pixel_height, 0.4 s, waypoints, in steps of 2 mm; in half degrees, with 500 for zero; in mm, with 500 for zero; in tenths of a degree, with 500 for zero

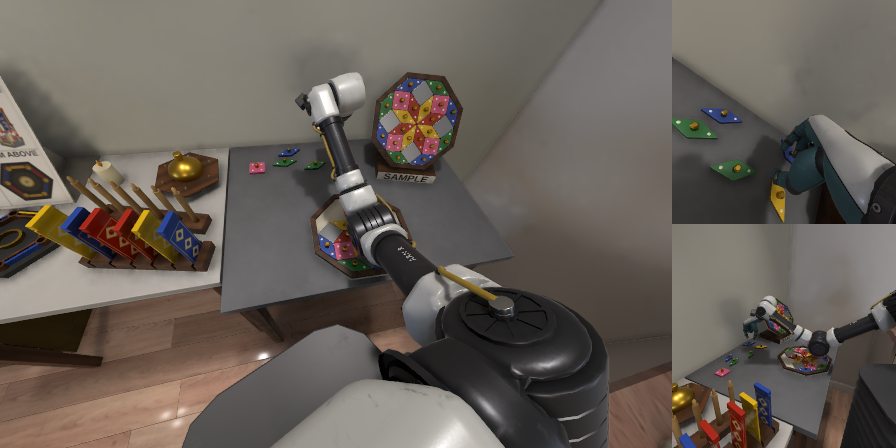R 9 436 634, -1 100 3, -20 -3 98, 17, tips 14 25 124, 15 70 126, 6 44 74, -10 40 66, -21 39 60. Base. Camera 1304, 7 82 57, 100 -8 0

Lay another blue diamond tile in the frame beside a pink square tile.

R299137426501444500499t500500500i499500500m500500500r500500500l501500500 B500500500
